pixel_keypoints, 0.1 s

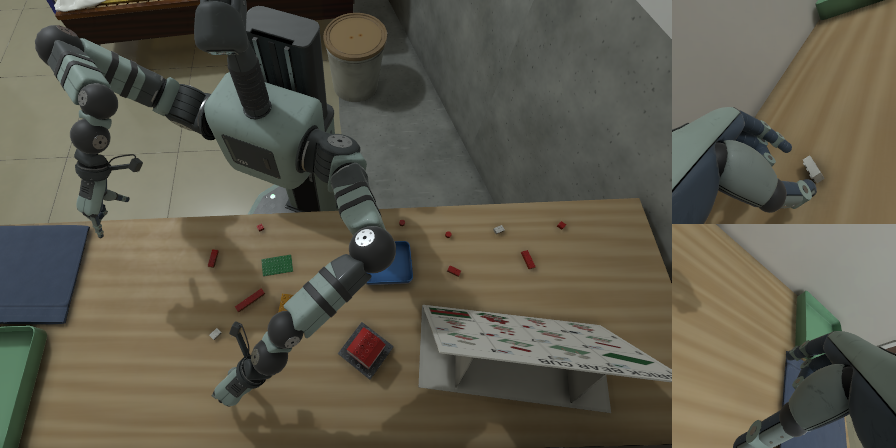R -514 -17 963, 4 42 91, -40 84 -37, 61, tips 13 -11 103, 13 89 104, 5 37 62, -9 33 55. L -245 355 941, -27 22 94, 62 -71 34, 22, tips 13 -15 104, 13 -63 106, 6 -36 62, -8 -34 55. Base. Camera 1037, -4 -42 -91

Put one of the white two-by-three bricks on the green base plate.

R247449500289464501266512499t500500500i501500500m500500500r500500500 L399753504399726501388745503t500500500i500500500m500500500r500500500
